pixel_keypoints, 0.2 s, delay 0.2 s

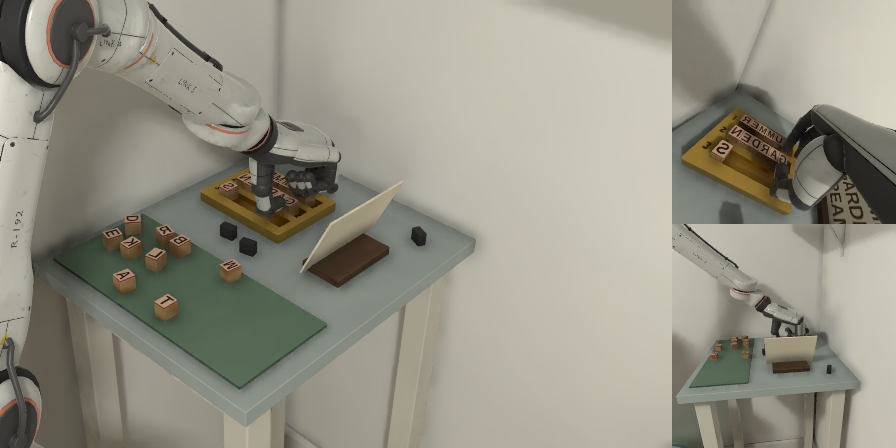R -71 -32 1380, 0 75 66, 67 -49 55, 10, tips 25 44 155, 25 89 156, 9 62 104, -14 59 91, -30 57 82. Camera 769, 6 -83 -55

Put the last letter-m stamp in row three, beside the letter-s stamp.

R452359492449459494461448492t500499500i500500501m500500501r500499502l500499502
